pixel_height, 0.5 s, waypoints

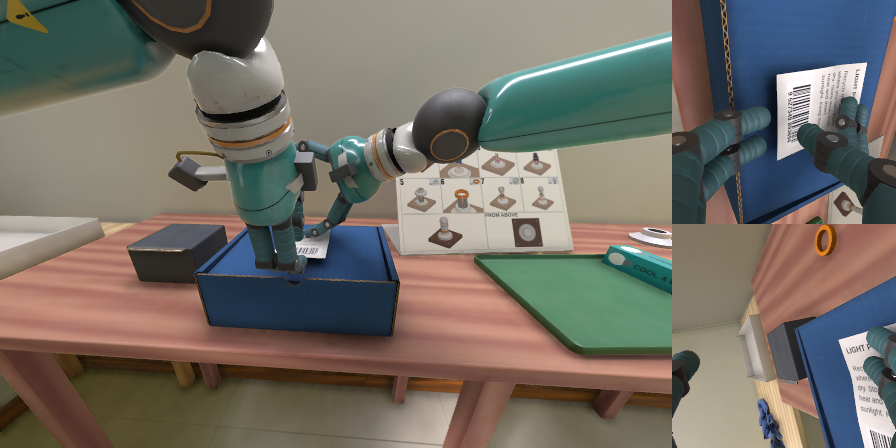R -58 96 372, -75 43 50, 36 90 -24, 117, tips 0 -69 145, 12 65 147, -12 66 147. L -54 131 256, 5 86 51, 8 -51 86, 19, tips 0 18 145, 12 -17 146, -12 -20 146. Base. Head 2 22. Camera 256, 0 38 93, 100 0 0

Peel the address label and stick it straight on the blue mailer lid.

R302198151499500499509i500518494m500516494 L292244127499500500499t500499500i500500500m500502500 B501500500
